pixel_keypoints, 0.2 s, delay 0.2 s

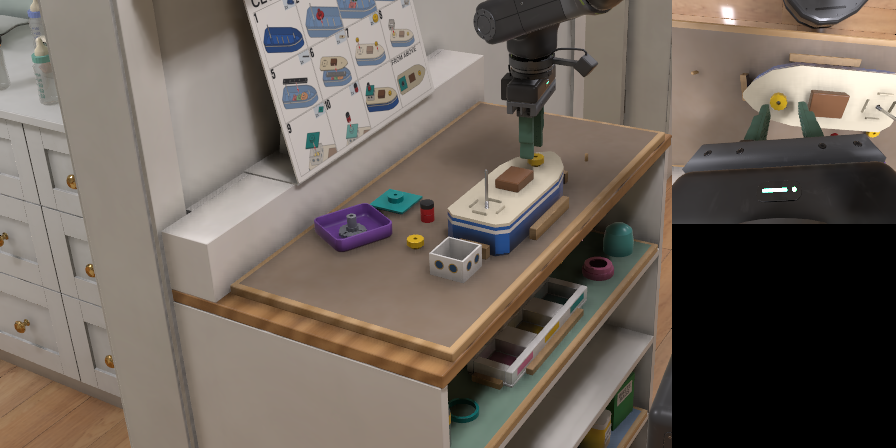R 310 -126 1776, 8 88 47, -42 46 -78, 39. Base. Camera 857, -8 -88 -47

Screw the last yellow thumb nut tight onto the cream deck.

R654267470647367473663388470 B500500500
